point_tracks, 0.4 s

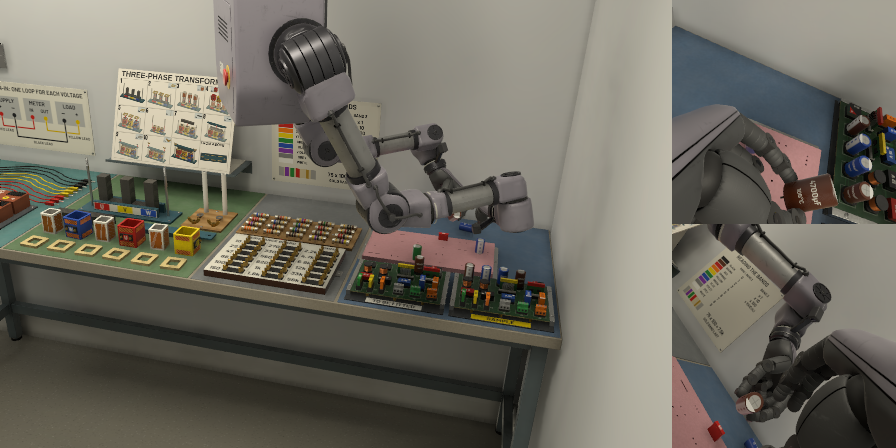R 352 -22 1672, -3 43 90, -29 -87 41, 38, tips 15 20 124, 23 74 125, 5 74 125, -11 40 66, -27 37 60. L 319 -25 1791, -16 88 -45, -87 -34 -36, 9, tips 15 -31 124, 22 -65 125, 5 -45 62, -12 -42 56, -28 -40 50. Base. Camera 844, 3 -91 -42
0: (483.0, 192.3, 1.564)
1: (476.2, 224.4, 1.660)
2: (467.7, 204.9, 1.683)
3: (0.015, 0.020, 0.124)
4: (0.023, 0.074, 0.125)
5: (0.005, 0.074, 0.125)
6: (-0.011, 0.040, 0.066)
7: (-0.027, 0.037, 0.060)
10: (454.4, 176.8, 1.845)
11: (446.7, 211.9, 1.786)
12: (455.2, 215.6, 1.796)
13: (0.015, -0.031, 0.124)
14: (0.022, -0.065, 0.125)
15: (0.005, -0.045, 0.062)
16: (-0.012, -0.042, 0.056)
17: (-0.028, -0.040, 0.050)
base: (0.000, 0.000, 0.000)

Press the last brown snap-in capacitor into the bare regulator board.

0: (480.7, 189.4, 1.577)
1: (473.3, 218.4, 1.679)
2: (465.1, 198.4, 1.698)
6: (-0.012, 0.041, 0.065)
7: (-0.027, 0.037, 0.059)
10: (463.1, 178.3, 1.820)
11: (454.0, 212.2, 1.757)
12: (460.3, 215.1, 1.762)
13: (0.017, -0.042, 0.121)
14: (0.021, -0.055, 0.122)
17: (-0.027, -0.039, 0.051)
